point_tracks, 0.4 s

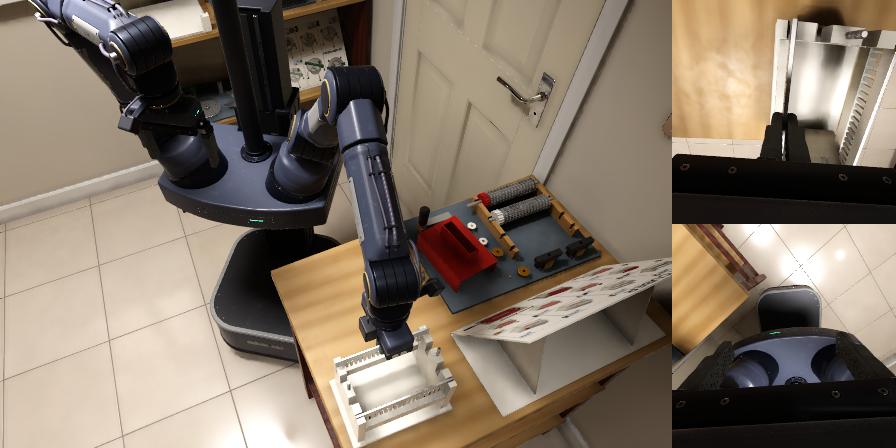R -283 -128 876, 3 62 79, -98 -15 15, 110. L 87 223 865, 2 62 78, 35 73 -59, 3. Base. Camera 969, -3 -62 -79
0: (162.3, 101.5, 0.782)
1: (215.6, 158.7, 0.867)
2: (150.6, 150.0, 0.886)
10: (386.6, 313.5, 0.771)
11: (385.1, 349.7, 0.859)
12: (379.9, 338.6, 0.872)
base: (0.000, 0.000, 0.000)

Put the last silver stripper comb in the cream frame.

0: (162.3, 101.5, 0.782)
1: (215.5, 158.7, 0.866)
2: (150.6, 150.1, 0.886)
10: (386.4, 316.3, 0.779)
11: (384.6, 351.2, 0.867)
12: (380.1, 341.5, 0.879)
